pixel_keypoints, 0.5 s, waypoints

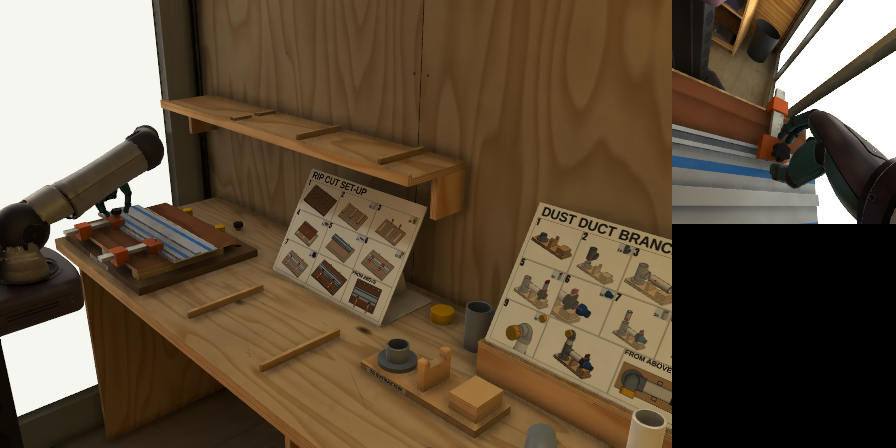R -662 -41 2021, 1 92 39, -90 17 -39, 40, tips 15 20 124, 24 74 125, 6 75 125, -10 40 65, -21 39 59. Base. Camera 811, -1 -93 -37

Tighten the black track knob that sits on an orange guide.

R276422500291475503270482495t500499500i500500501m500499500r500500501l500500501 B500500500
